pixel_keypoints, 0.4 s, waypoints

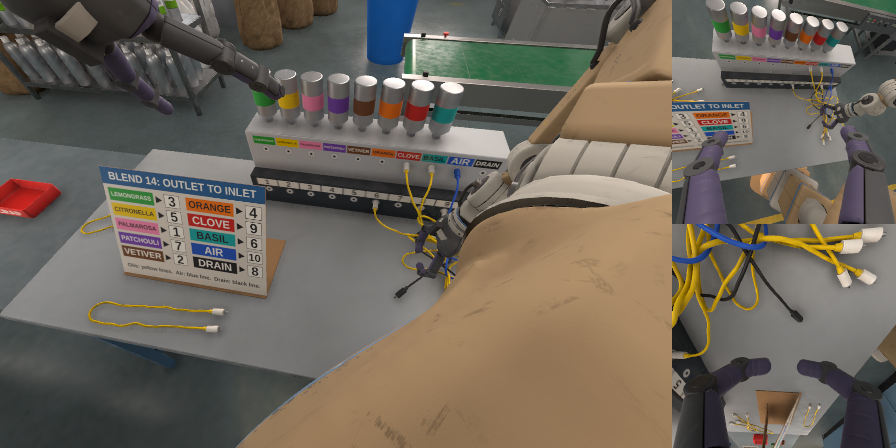R 189 82 641, -33 54 78, -13 79 -60, 26, tips 0 -22 130, 0 21 131. L -134 -136 295, 33 12 94, 94 3 -33, 126, tips 0 75 146, 0 -74 147. Base. Head -45 52. Camera 705, 0 -61 -79

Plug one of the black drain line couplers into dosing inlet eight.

R594540604563570572574596572t500500500i500500500 L241161502 B500500500
